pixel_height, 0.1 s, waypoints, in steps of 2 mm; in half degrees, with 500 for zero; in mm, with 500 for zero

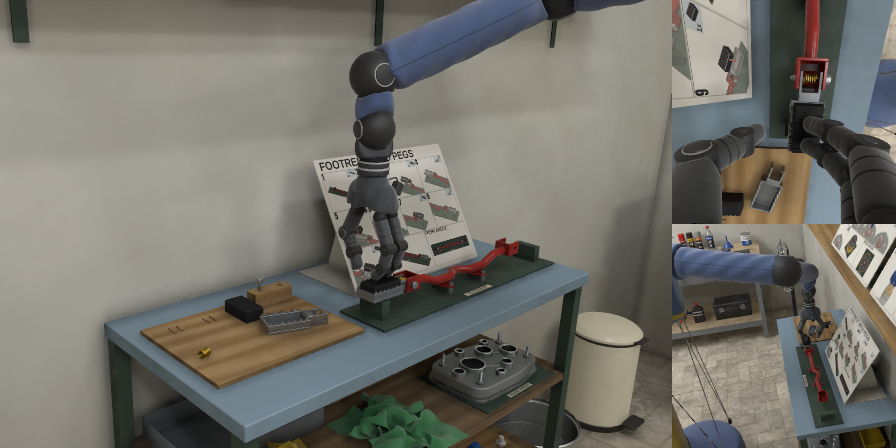R 80 440 1241, 1 100 -1, 67 -1 -74, 45, tips 0 -35 177, 15 33 178, -15 33 178. Camera 1370, 1 28 96, 100 -3 0

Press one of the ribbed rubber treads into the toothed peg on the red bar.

R368267461500500500499t500500500i500501500m500500500
